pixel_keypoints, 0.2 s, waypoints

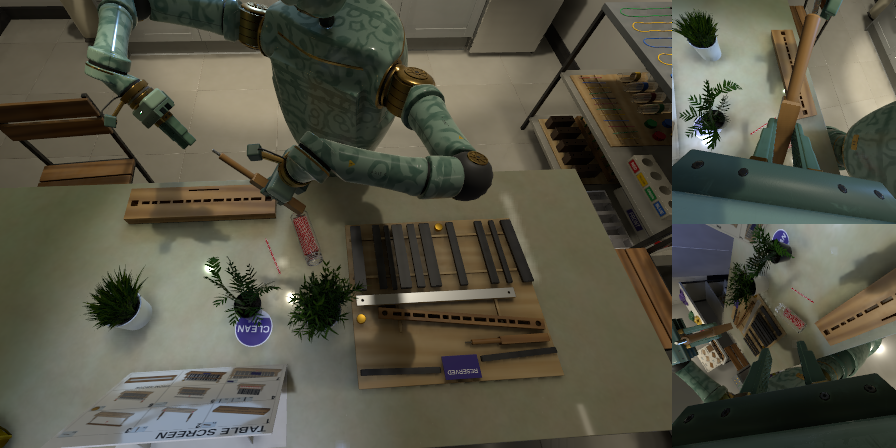R -366 -202 829, 58 64 50, -67 2 75, 36. L -149 -84 761, -54 14 83, 37 -85 39, 21. Base. Camera 1013, 2 -48 -88

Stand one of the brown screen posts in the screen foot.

R308315499 L442419561421431544417441555 B500500500
